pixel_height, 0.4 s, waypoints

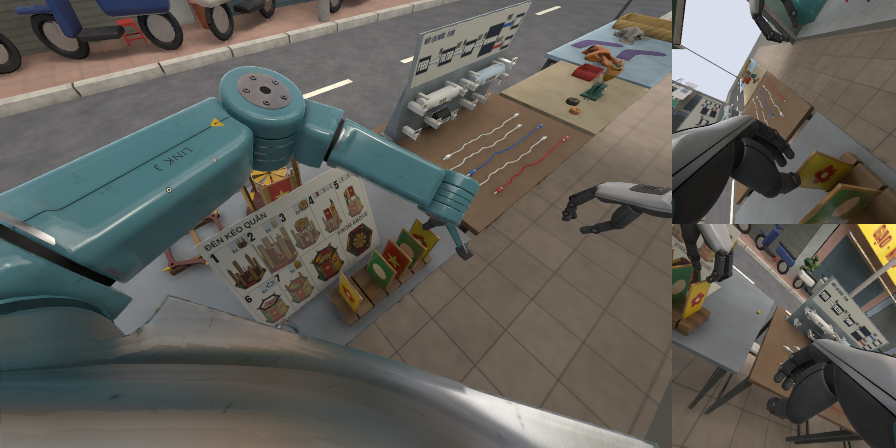R 540 410 282, 1 100 3, -36 -2 93, 21, tips 15 29 124, 24 65 125, 6 65 125. L 234 453 308, -13 97 18, -80 0 -60, 19, tips 15 -30 125, 24 -64 125, 6 -64 125. Base. Head 15 56. Camera 648, 0 83 56, 100 0 0

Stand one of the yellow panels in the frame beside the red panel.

R578221237500500500501t500500500i500500500m500500500 L428226174500500500495t501496499i499502500m500502499 B500500500 E495500
